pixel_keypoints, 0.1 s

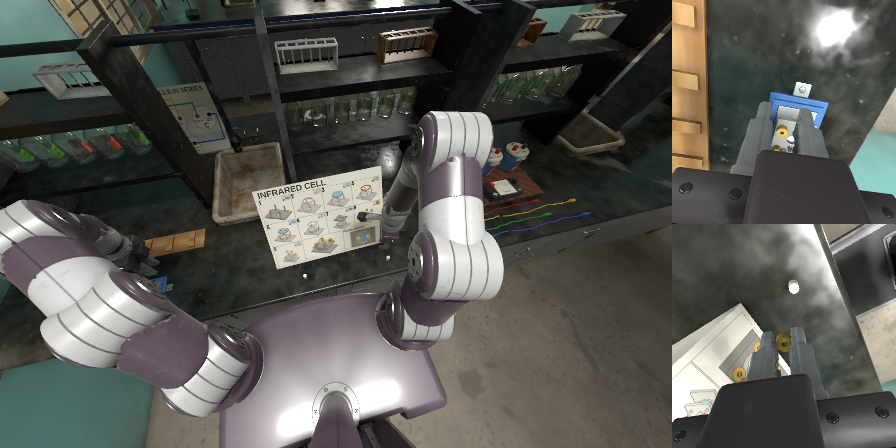R 166 65 775, 2 53 85, -8 85 -52, 15. L -585 138 710, 1 54 84, 26 81 -53, 24. Base. Camera 786, 0 -54 -84

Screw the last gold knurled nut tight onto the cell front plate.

R536504491531526489532536496 L285538500315573500317554500
